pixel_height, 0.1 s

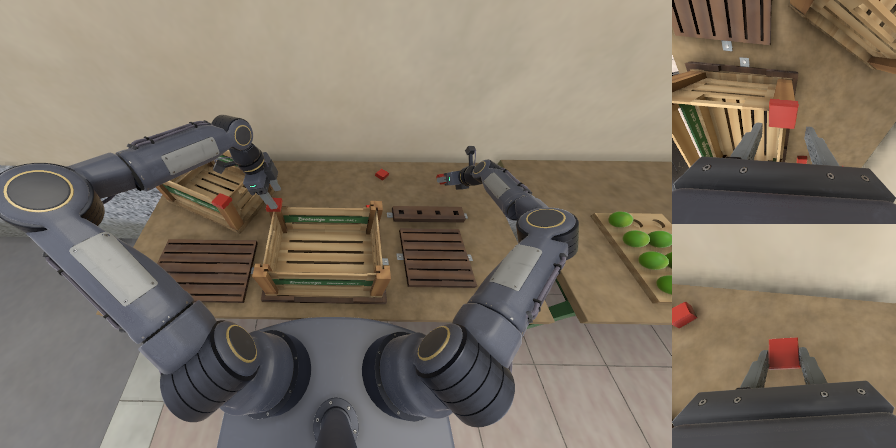R 448 699 688, -14 76 64, 98 0 22, 42. L -185 546 466, 21 98 0, 1 0 100, 60. Base. Camera 746, 0 83 56, 100 0 0

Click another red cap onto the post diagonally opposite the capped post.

R444178081498487501488 L285192202500498500504 B500500500
